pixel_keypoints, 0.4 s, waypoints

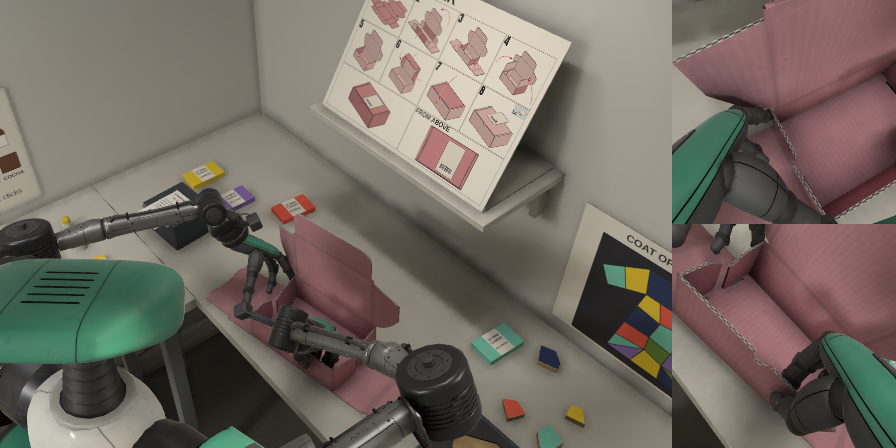R -51 261 1382, -4 78 63, 46 -54 70, 0, tips 18 40 121, 18 52 122, 7 51 124, -13 47 120, -28 52 109. L -139 142 1479, 7 98 17, -69 17 -70, 96, tips 47 32 110, 21 -125 114, 4 -153 102, -13 -74 122, -40 -123 85. Base. Camera 1972, 0 -74 -68

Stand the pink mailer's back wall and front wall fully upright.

R474645507470718505475707505t504535479i501486493m499488494r500498499l500500500 L421545497416645504455610503t500500500i514489491r500500500 B500500500
